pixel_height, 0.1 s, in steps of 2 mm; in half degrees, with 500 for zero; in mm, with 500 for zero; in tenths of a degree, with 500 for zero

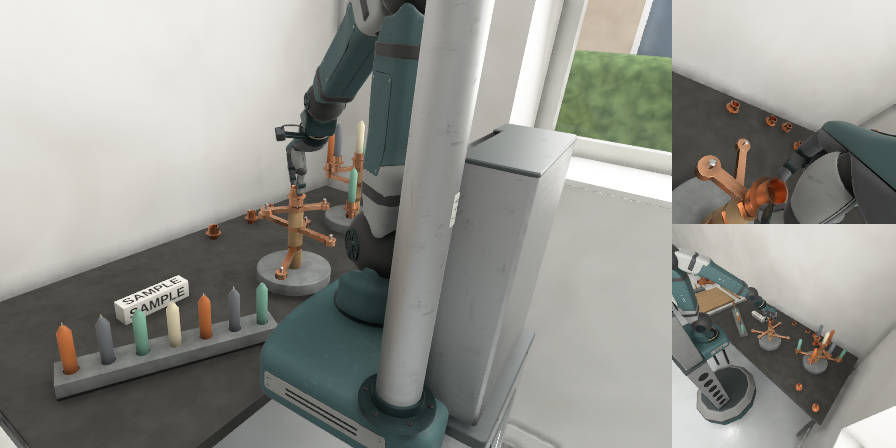R -65 344 986, 0 100 0, -36 0 93, 18, tips 16 23 125, 15 69 126, 7 45 70. Base. Camera 1342, 3 40 92, 100 -7 0

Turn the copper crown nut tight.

R296185499500500500494t483505500i515495500m500500499 B500500500
